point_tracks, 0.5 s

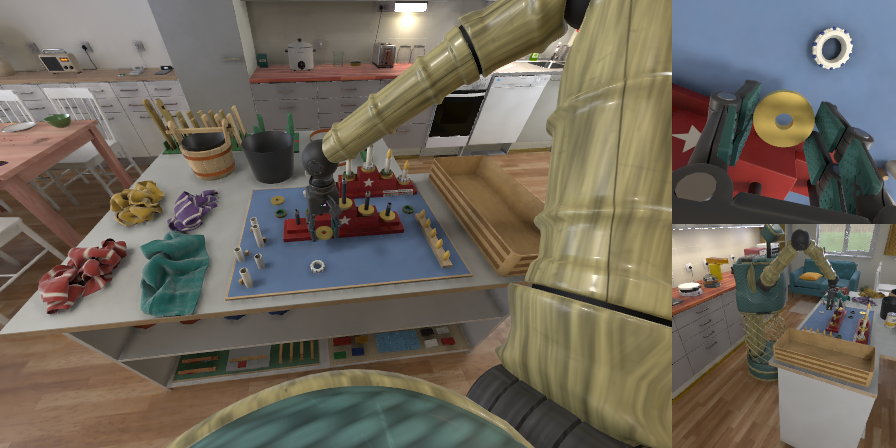R -36 18 712, 0 73 69, -97 16 -17, 52. Base. Head -20 43. Camera 592, 0 -73 -68
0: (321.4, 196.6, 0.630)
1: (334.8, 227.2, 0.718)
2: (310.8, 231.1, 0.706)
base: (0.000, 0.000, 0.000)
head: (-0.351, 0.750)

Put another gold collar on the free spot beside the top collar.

0: (318.0, 158.6, 0.590)
1: (329.1, 192.4, 0.690)
2: (310.9, 203.3, 0.654)
